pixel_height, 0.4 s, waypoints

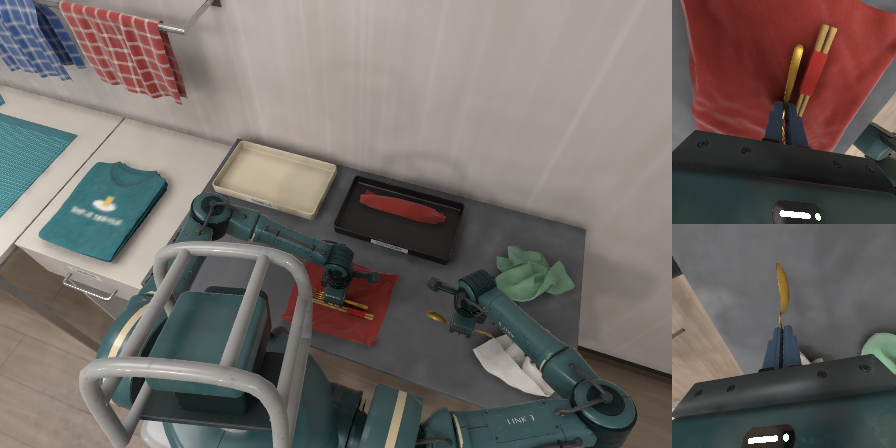R 267 1039 395, 1 100 0, 34 0 94, 2. L -18 1101 496, 0 100 0, -30 0 -95, 6. Base. Camera 1122, -2 83 56, 100 3 0

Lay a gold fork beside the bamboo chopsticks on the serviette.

R456324082500500500498 L340298018500500500515 B500500500
